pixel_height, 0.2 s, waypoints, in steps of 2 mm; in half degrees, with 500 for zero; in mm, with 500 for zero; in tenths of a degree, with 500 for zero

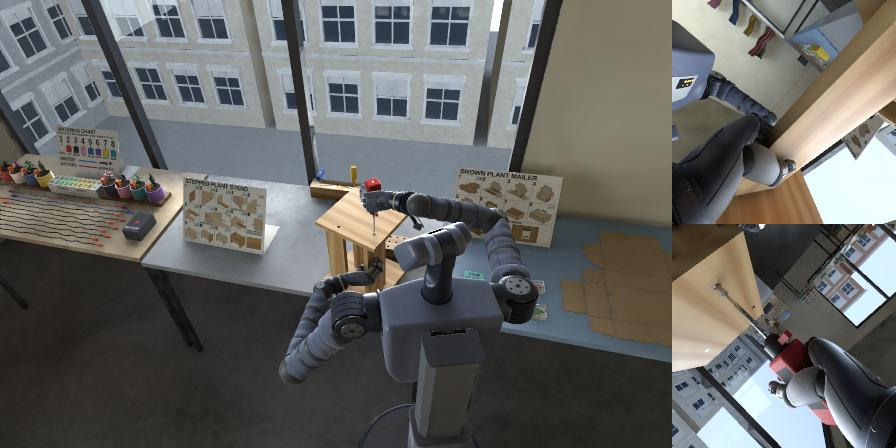R 37 932 1176, -26 9 96, -92 27 -27, 0, tips 23 33 125, 21 47 113, 5 33 95, -8 32 94, -27 43 104. L 51 1224 1126, 55 -25 80, -82 -1 57, 11, tips 16 -33 124, 22 -59 125, 4 -59 125, -13 -59 121, -27 -58 109. Base. Camera 2225, -5 67 74, 100 8 0

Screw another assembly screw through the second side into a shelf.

R368191645500502499500t497520495i499486492m501493483r502493491l510493495 L374261501500500499489t506450467i497528486m501512494r501506498l501503499
